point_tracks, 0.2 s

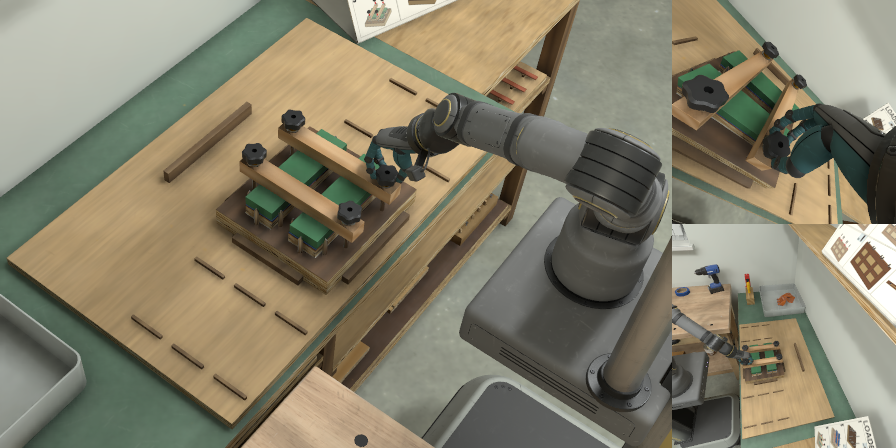R 83 -80 1599, -5 64 77, -71 -56 42, 21, tips 5 22 103, 29 54 104, 3 57 105. Base. Camera 1326, 6 -63 -78
0: (394.5, 118.4, 1.506)
1: (396.7, 179.7, 1.590)
2: (377.8, 165.7, 1.607)
3: (0.005, 0.022, 0.103)
4: (0.029, 0.054, 0.104)
5: (0.003, 0.057, 0.105)
base: (0.000, 0.000, 0.000)

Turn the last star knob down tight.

0: (393.9, 118.1, 1.504)
1: (388.8, 178.7, 1.588)
2: (383.3, 165.7, 1.605)
3: (0.023, 0.056, 0.087)
4: (0.017, 0.031, 0.093)
5: (0.004, 0.046, 0.100)
